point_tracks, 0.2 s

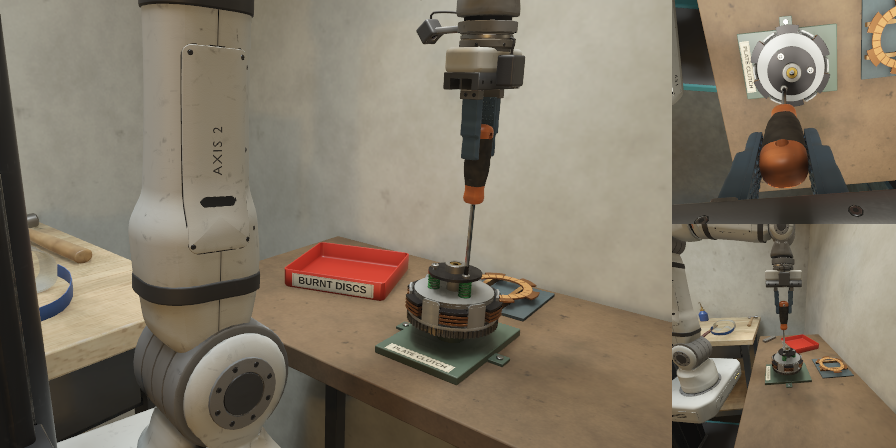R 180 -96 725, -1 96 26, 66 -19 72, 31. Camera 384, 2 -96 -26
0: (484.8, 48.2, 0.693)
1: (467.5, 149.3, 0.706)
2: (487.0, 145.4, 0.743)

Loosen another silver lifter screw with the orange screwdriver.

0: (485.3, 51.0, 0.695)
1: (478.2, 150.7, 0.718)
2: (477.2, 148.5, 0.737)
